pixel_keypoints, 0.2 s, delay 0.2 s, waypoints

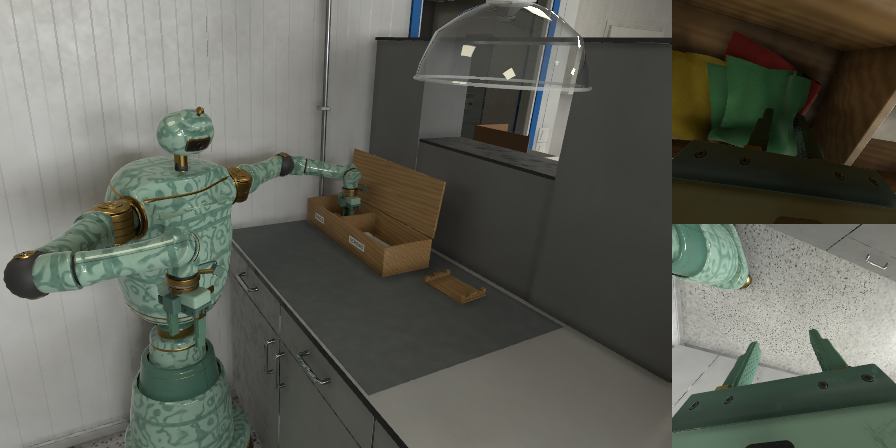R -329 245 1040, -5 94 35, 87 22 -45, 68. L 52 -11 2042, -5 94 35, 49 32 -81, 31. Base. Camera 1644, 5 -94 -34

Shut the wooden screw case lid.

R348592500337655500366674500 L512454498514497498508491498 B500500500
